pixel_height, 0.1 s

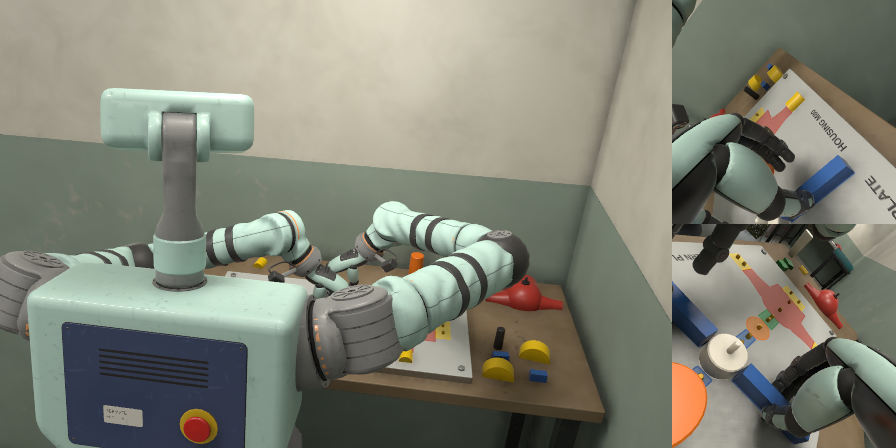R 37 728 1101, -2 100 0, -99 -2 11, 10, tips 12 27 104, 18 49 105, 4 49 105. L 23 699 977, 4 100 -1, -100 4 6, 31, tips 13 -17 105, 18 -61 105, 3 -61 105. Base. Camera 760, 2 45 89, 100 -4 0

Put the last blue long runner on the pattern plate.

R339295030500500500496t500499500i500499500m500499500 L333317061500500500499t500500500i500500500m500500500 B500500500
